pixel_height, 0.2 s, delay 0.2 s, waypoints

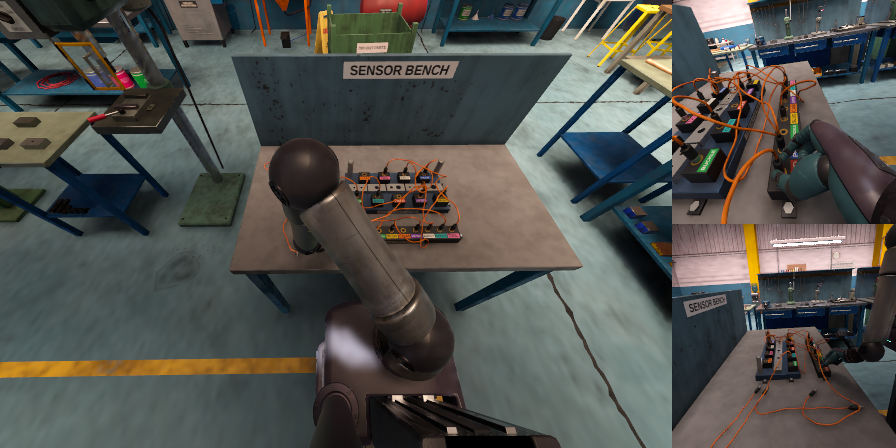R 69 703 429, 20 71 68, 97 -3 -25, 5, tips 16 34 123, 16 62 125, 7 45 63, -10 43 56, -22 42 51. Base. Head 0 57. Camera 763, 0 84 54, 100 0 0

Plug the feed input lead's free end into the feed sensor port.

R352227092500500499501t500498500i500500500m500500502r500499502l501499502 B500500500
